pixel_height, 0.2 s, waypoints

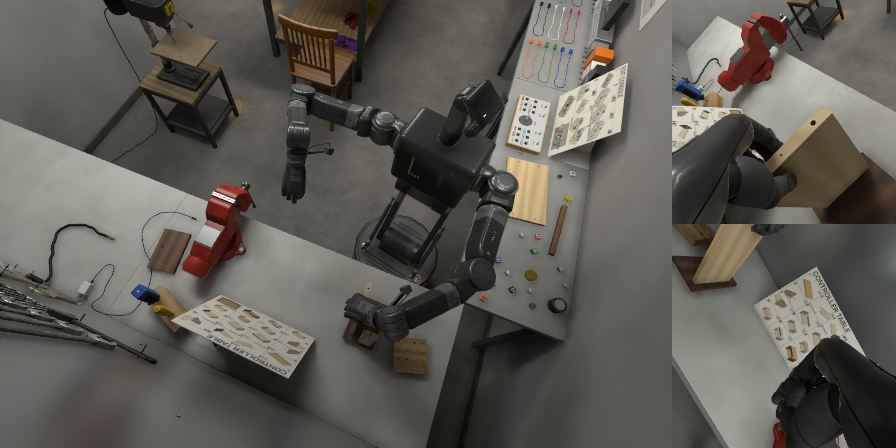R -141 1050 569, -17 99 0, 0 0 -100, 0, tips 21 44 80, 18 47 124, 6 44 74, -10 40 66, -23 39 60. L 77 1110 194, 5 100 -2, 81 -5 -58, 8, tips 15 -41 124, 19 -66 125, 4 -63 125, -13 -59 121, -28 -61 109. Base. Camera 1380, -1 91 41, 100 1 0

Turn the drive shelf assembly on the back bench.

R297196331500500500500t501499500i500501501m500500500r500500500l500500500 L361308264500501499492t500460475i501525490m501513495r501506497 B500500500
